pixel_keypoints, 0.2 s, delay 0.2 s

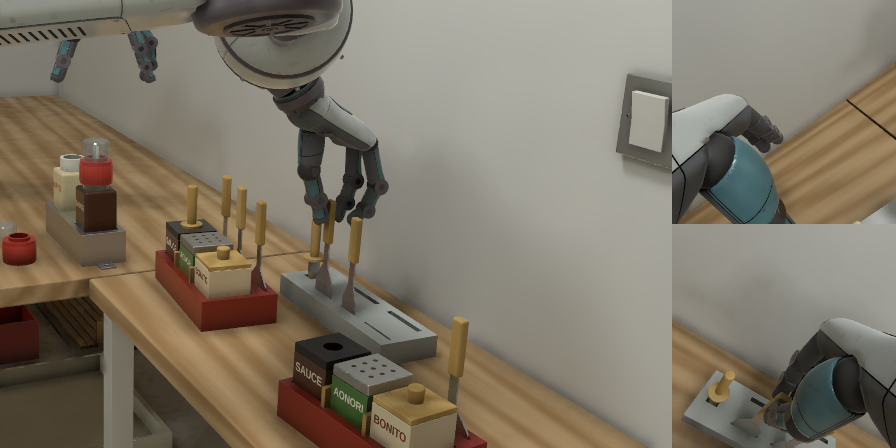R -5 -17 1339, -7 96 28, 87 -8 49, 11, tips 30 47 154, 30 72 154, 6 83 154. L -370 -243 1606, -7 96 29, -90 7 -43, 119, tips 21 14 152, 30 -130 154, 6 -130 154. Base. Camera 516, 7 -96 -29

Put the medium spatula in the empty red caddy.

R505274486492410488505409484t502512496i500490497m500500500 L269158500
